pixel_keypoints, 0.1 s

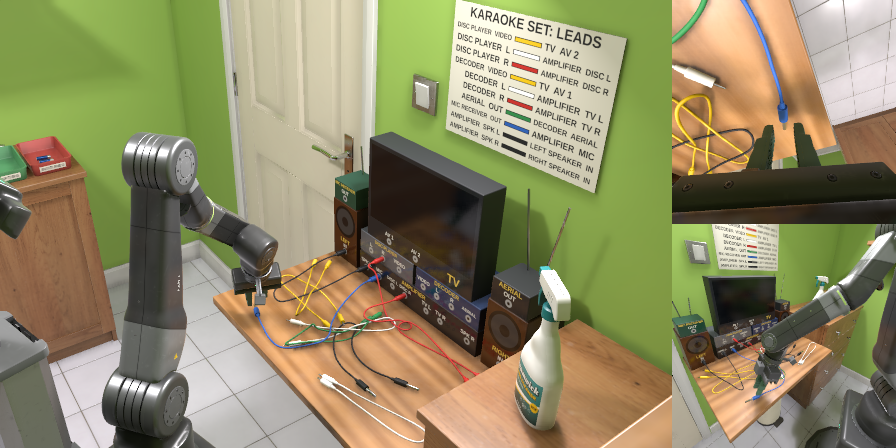R -196 185 1632, -10 60 79, -96 13 -23, 23. Base. Camera 1822, -1 -87 -49

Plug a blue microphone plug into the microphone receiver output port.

R420579513428619510412623511 B500500500
